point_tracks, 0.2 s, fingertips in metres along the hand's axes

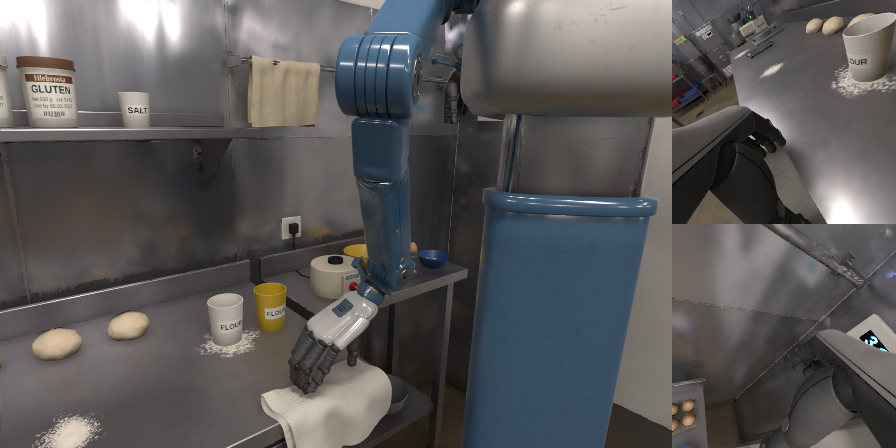R 455 -415 1637, -1 97 24, 13 -24 96, 136, tips 21 -15 175, 30 148 177, 6 149 178, -18 150 173, -40 147 146. L -25 325 939, -11 93 35, 85 -10 52, 119, tips 20 6 176, 30 -135 178, 5 -134 177, -18 -134 172, -39 -133 153. Camera 1446, 1 -97 -24
0: (452.6, 86.1, 1.608)
1: (452.9, 117.9, 1.562)
2: (447.6, 118.1, 1.712)
3 thumb: (0.021, -0.015, 0.175)
4 index: (0.030, 0.148, 0.177)
5 middle: (0.006, 0.149, 0.178)
6 ring: (-0.018, 0.150, 0.173)
7 little: (-0.040, 0.147, 0.146)
10: (329.5, 321.8, 0.896)
11: (349.3, 358.3, 0.975)
12: (296.3, 375.3, 0.902)
13 thumb: (0.020, 0.006, 0.176)
14 index: (0.030, -0.135, 0.178)
15 middle: (0.005, -0.134, 0.177)
16 ring: (-0.018, -0.134, 0.172)
17 little: (-0.039, -0.133, 0.153)

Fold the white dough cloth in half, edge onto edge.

0: (451.7, 86.3, 1.609)
1: (452.0, 118.0, 1.563)
2: (446.7, 118.2, 1.714)
10: (317.8, 318.4, 0.923)
11: (337.9, 354.2, 1.002)
12: (285.4, 370.3, 0.930)
13 thumb: (0.022, 0.003, 0.177)
14 index: (0.030, -0.136, 0.178)
15 middle: (0.006, -0.137, 0.178)
16 ring: (-0.018, -0.138, 0.172)
17 little: (-0.040, -0.138, 0.151)
